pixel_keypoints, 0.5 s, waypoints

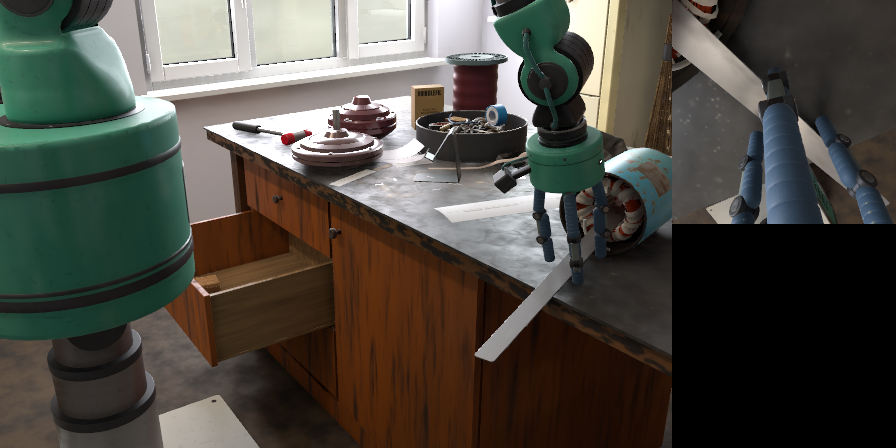R 359 52 1016, 25 85 46, 70 17 -69, 70. Camera 883, -4 -93 -35

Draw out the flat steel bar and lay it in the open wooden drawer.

R729446500720546488754556513
